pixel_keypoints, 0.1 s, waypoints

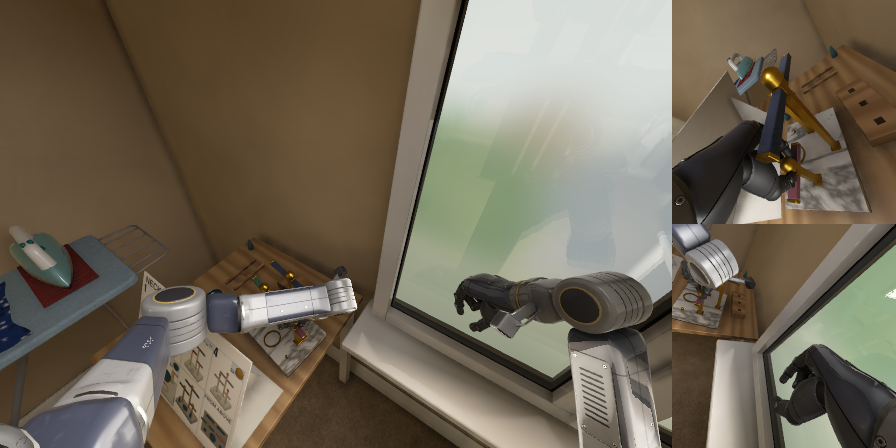R 269 190 525, 0 77 63, -35 -59 72, 11, tips 15 29 124, 15 65 125, 6 43 74, -10 40 66, -22 39 60. L -117 273 717, -11 77 63, 93 31 -21, 19, tips 15 -30 124, 24 -64 126, 6 -64 125, -10 -40 62, -21 -39 56. Base. Head 4 39. Camera 1544, 0 -77 -63

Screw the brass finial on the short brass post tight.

R652582500634645504626630496t500500500i500500500m500500499l501500499 L457609493460649497454640502t501489497i499506499m500504498r500500497l500500498 B500500500
